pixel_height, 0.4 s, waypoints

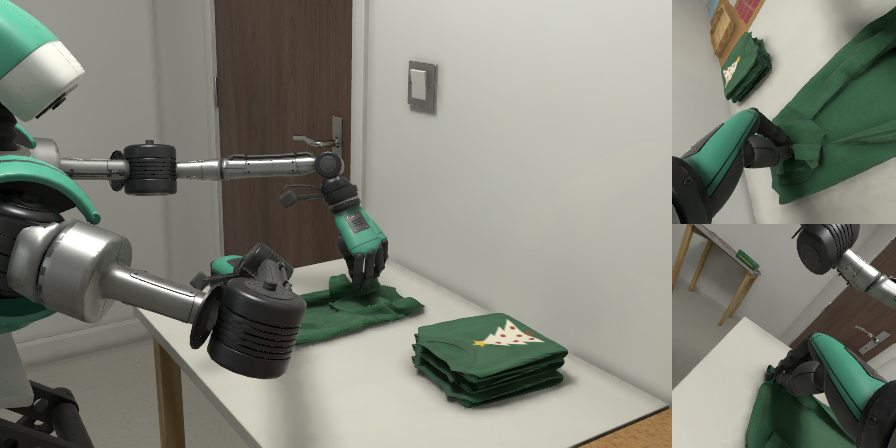R -201 560 1274, -20 90 38, -43 -43 79, 0, tips 12 41 125, 21 52 126, 3 51 126, -13 47 121, -28 49 110. L 44 541 1348, 6 96 26, -52 -19 83, 0, tips 16 -44 125, 23 -54 127, 8 -48 125, -13 -47 122, -28 -49 110. Base. Camera 593, 0 30 95, 100 -1 0

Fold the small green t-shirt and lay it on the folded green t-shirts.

R220305031500500500500t507536481i499479490m502489495r500500500l500501499 L359284047499500499501t504465481i496525488m497510494r500500500l500500500 B500500500
